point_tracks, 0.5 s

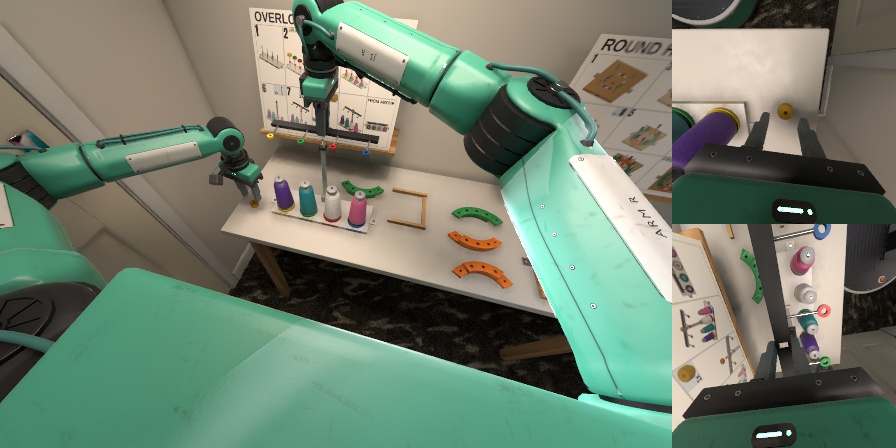R -32 -241 559, -1 58 81, -26 78 -57, 22. L -273 -94 720, 0 59 81, -90 -35 26, 42. Base. Camera 585, 0 -58 -81
0: (320.4, 72.2, 0.462)
1: (324.6, 122.1, 0.571)
2: (319.8, 131.1, 0.548)
10: (237.0, 163.7, 0.624)
11: (242.5, 190.7, 0.728)
12: (258.1, 196.8, 0.712)
base: (0.000, 0.000, 0.000)

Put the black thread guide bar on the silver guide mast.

0: (319.0, 77.8, 0.461)
1: (322.4, 129.2, 0.564)
2: (320.0, 133.6, 0.552)
10: (237.0, 163.7, 0.624)
11: (242.6, 190.7, 0.728)
12: (258.1, 196.8, 0.712)
